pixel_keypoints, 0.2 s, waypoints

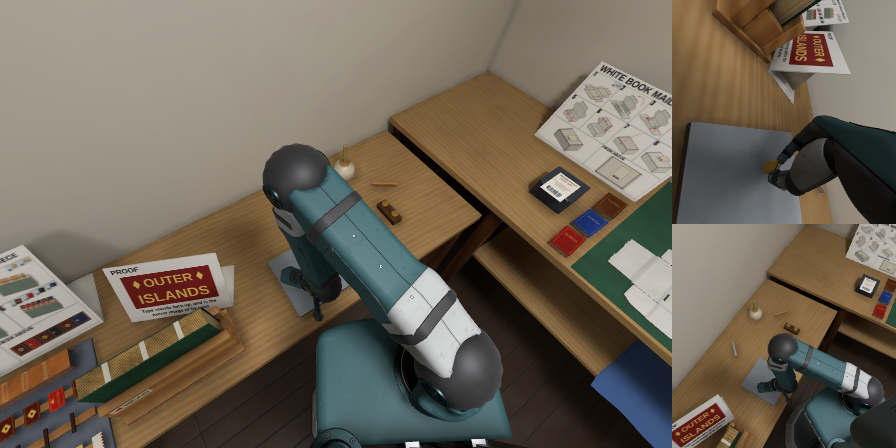R -113 168 926, 11 15 98, -96 -24 15, 4, tips 15 34 124, 16 62 125, 7 44 70. Base. Head -2 58. Camera 923, 0 -53 -85

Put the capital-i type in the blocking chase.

R453573474466573478461571476t501506498i501493498m500500497
